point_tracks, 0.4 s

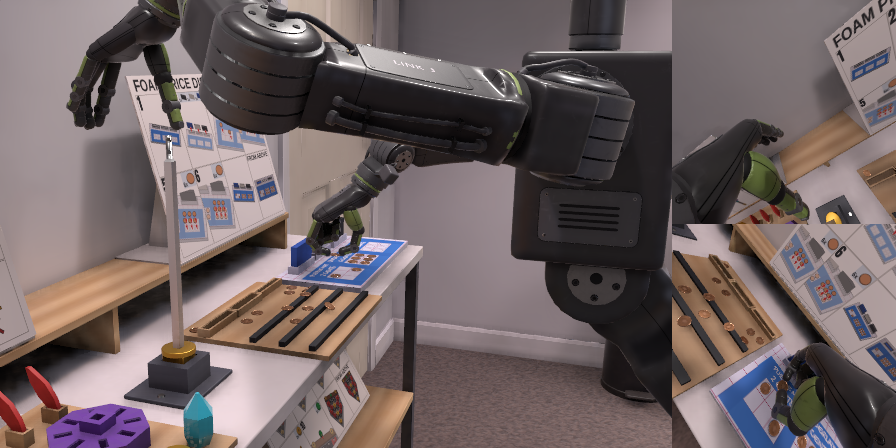R -4 61 1302, -1 97 23, -100 0 -6, 5, tips 18 32 107, 18 60 108, 7 44 65, -10 42 58, -22 41 52. L -252 -131 884, 0 97 22, 95 7 -30, 96, tips 15 12 123, 21 -106 124, 4 -106 125, -13 -107 122, -28 -104 102. Base. Camera 395, 1 -97 -22
0: (333.7, 192.3, 1.275)
1: (339.9, 256.2, 1.303)
2: (326.1, 256.3, 1.301)
3: (0.018, 0.032, 0.107)
4: (0.018, 0.060, 0.108)
5: (0.007, 0.044, 0.065)
6: (-0.010, 0.042, 0.058)
7: (-0.022, 0.041, 0.052)
10: (127.6, 18.6, 0.857)
11: (174.5, 119.4, 0.866)
12: (94.4, 116.9, 0.901)
13: (0.015, 0.012, 0.123)
14: (0.021, -0.106, 0.124)
15: (0.004, -0.106, 0.125)
16: (-0.013, -0.107, 0.122)
17: (-0.028, -0.104, 0.102)
base: (0.000, 0.000, 0.000)

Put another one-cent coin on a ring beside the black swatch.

0: (351.3, 183.8, 1.371)
1: (355.8, 243.4, 1.399)
2: (346.0, 243.9, 1.395)
3: (0.018, 0.034, 0.105)
4: (0.019, 0.055, 0.106)
7: (-0.021, 0.041, 0.052)
10: (127.5, 18.5, 0.857)
11: (174.4, 119.3, 0.866)
12: (94.4, 116.9, 0.901)
